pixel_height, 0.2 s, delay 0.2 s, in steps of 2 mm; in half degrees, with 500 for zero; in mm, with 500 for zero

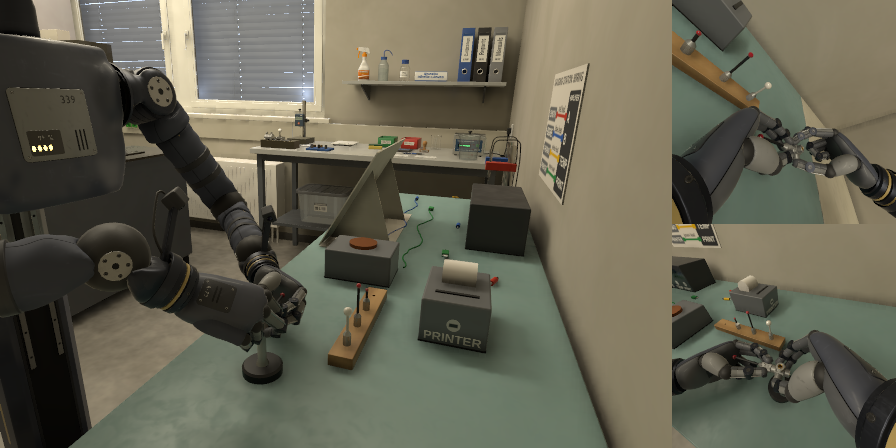R -105 311 522, 12 78 61, 98 0 -20, 19, tips 16 30 124, 24 64 126, 6 63 125, -10 43 56, -22 42 50. L -96 315 558, -22 1 -98, -94 -25 21, 4, tips 15 -37 123, 24 -57 125, 6 -56 125, -9 -41 57, -21 -40 52. Camera 1244, 1 29 96, 100 -2 0

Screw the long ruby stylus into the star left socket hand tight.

R257324466500500500485t501514496i498494498m500494497r500500500l501499500 L268313465510499548504t500501500i500498500m500498500r500501501l500501501
